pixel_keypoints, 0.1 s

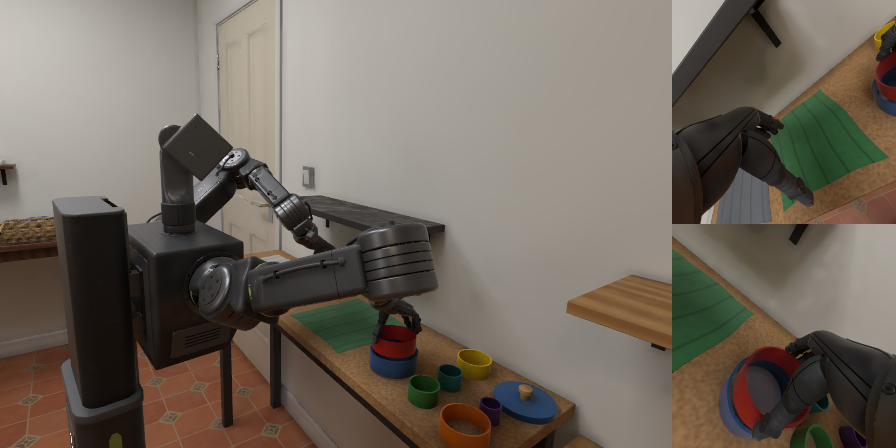R 137 255 916, -1 95 31, 82 -16 54, 81, tips 12 -18 100, 17 92 103, 3 92 104, -11 88 102, -23 84 88. L -32 136 1045, -3 98 21, -77 10 -63, 81, tips 13 10 103, 18 -89 104, 3 -90 105, -11 -90 102, -24 -88 86. Base. Camera 519, 3 -98 -20

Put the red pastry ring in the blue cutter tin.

R561593495542671501573650500t500502501i500499500m500499500r500500500l500502498 L488509500472580500501569500 B500500500
